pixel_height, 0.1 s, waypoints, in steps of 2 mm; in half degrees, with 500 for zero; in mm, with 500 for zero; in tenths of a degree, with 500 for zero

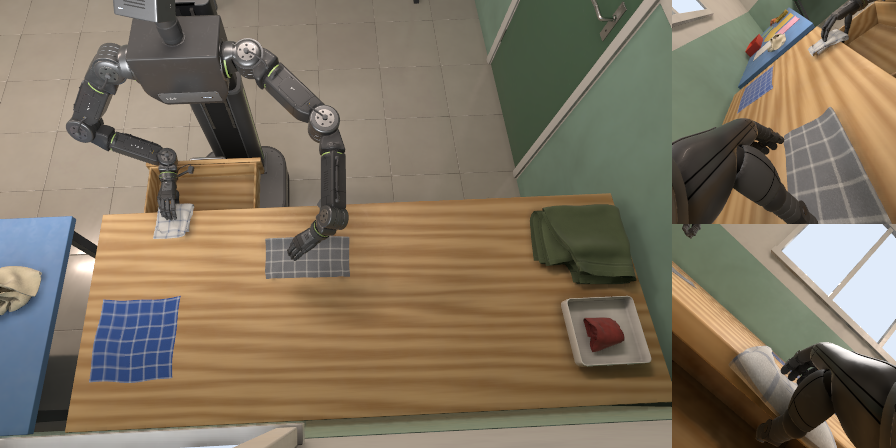R -587 1442 639, 8 74 -66, 8 -67 -74, 62, tips 12 2 105, 18 76 105, 3 77 106, -11 77 102, -23 77 91. L -103 1329 470, 0 100 0, 92 0 38, 81, tips 12 10 103, 18 -89 104, 3 -90 105, -11 -91 102, -23 -85 87. Base. Camera 2217, 0 92 38, 100 0 0

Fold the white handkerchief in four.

R174212391501498501497t500501500i500498500m500498500r500498500l499500500 L304245444500499500500t500500500i500499500m500500500r500500500l500498498 B500500500
